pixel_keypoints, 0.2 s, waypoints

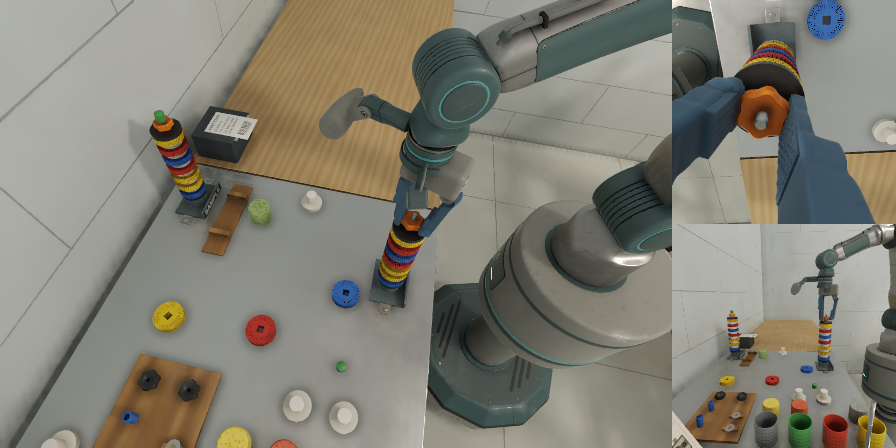R 111 -13 582, -5 55 83, -84 -47 27, 29. Camera 714, 4 -55 -83

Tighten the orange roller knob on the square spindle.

R588407505574491507566478500
